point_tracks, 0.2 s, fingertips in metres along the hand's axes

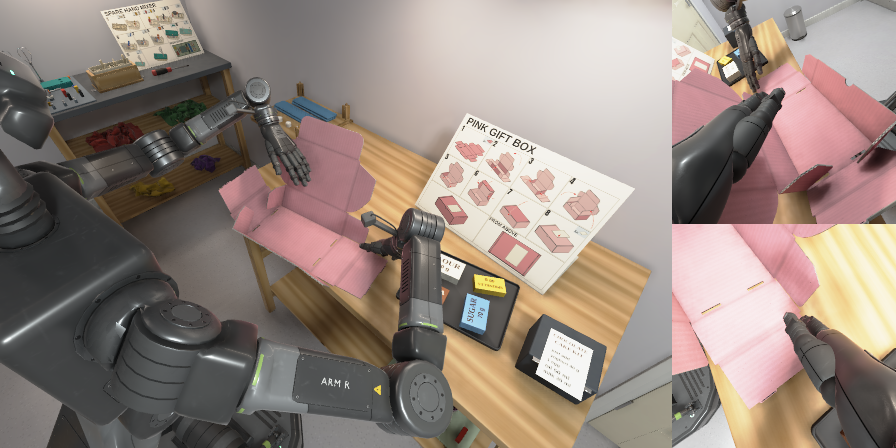R 88 130 814, -35 86 37, 4 -39 92, 31, tips 55 104 74, 27 143 96, 5 156 99, -18 146 96, -40 122 85. L -174 -140 942, -17 81 56, -75 -47 46, 29, tips 55 -104 74, 27 -144 97, 4 -153 102, -18 -145 98, -40 -123 85. Base. Camera 1530, 0 -70 -72
0: (390.9, 234.8, 0.770)
1: (371.2, 281.3, 0.791)
2: (370.0, 270.4, 0.838)
3 thumb: (0.055, 0.104, 0.074)
4 index: (0.027, 0.143, 0.096)
5 middle: (0.005, 0.156, 0.099)
6 ring: (-0.018, 0.146, 0.096)
7 little: (-0.040, 0.122, 0.085)
10: (277.1, 133.6, 0.874)
11: (268.6, 170.5, 0.953)
12: (280.1, 177.5, 0.930)
13 thumb: (0.055, -0.104, 0.074)
14 index: (0.027, -0.144, 0.097)
15 middle: (0.004, -0.153, 0.102)
16 ring: (-0.018, -0.145, 0.098)
17 little: (-0.040, -0.123, 0.085)
base: (0.000, 0.000, 0.000)

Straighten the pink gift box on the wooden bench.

0: (385.1, 240.8, 0.761)
1: (365.3, 287.8, 0.781)
2: (364.2, 276.9, 0.827)
4 index: (0.027, 0.144, 0.097)
5 middle: (0.005, 0.153, 0.102)
6 ring: (-0.018, 0.145, 0.098)
7 little: (-0.040, 0.122, 0.086)
10: (276.9, 133.5, 0.874)
11: (268.4, 170.4, 0.953)
12: (280.0, 177.5, 0.930)
13 thumb: (0.056, -0.104, 0.074)
17 little: (-0.040, -0.122, 0.086)
